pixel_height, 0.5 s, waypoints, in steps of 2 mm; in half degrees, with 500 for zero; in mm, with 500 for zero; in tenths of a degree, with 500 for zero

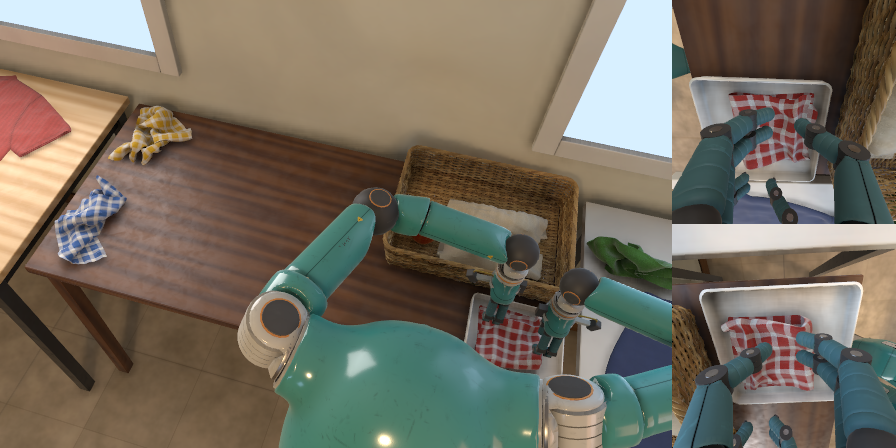R 483 1203 548, 0 100 -1, -27 -1 -96, 26, tips 0 -22 145, 12 21 146, -12 21 146. L 378 1190 618, 0 100 0, 29 0 96, 22, tips 0 20 145, 12 -18 147, -12 -20 146. Base. Camera 2050, 1 81 58, 100 -2 0

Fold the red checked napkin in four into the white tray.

R540348416500500500501t500499500i500500500m500500501 L503309414500500500483t500491500i500508500m500509500
